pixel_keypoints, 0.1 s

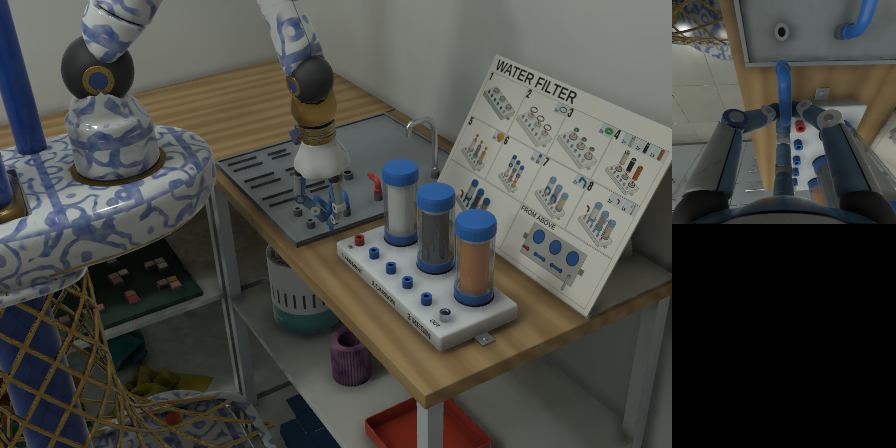R -12 -17 1388, 11 83 55, 99 -8 -8, 6, tips 0 -9 145, 9 4 147, -12 6 146. Base. Camera 782, -6 -85 -52

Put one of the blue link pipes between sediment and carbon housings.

R500403464502498465514496465t500510494i482492489m518492490 B500500500
